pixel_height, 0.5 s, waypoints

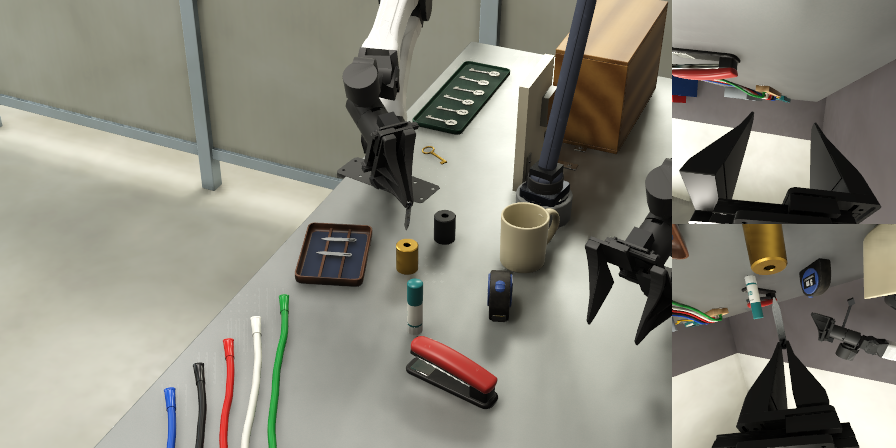R 80 1022 1529, 40 32 -86, 90 2 43, 8. L 360 1042 1220, -60 44 -67, 72 -7 -69, 75. Camera 1162, -2 57 82, 100 4 0

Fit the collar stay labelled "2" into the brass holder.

R405210118501500498492 L615325120
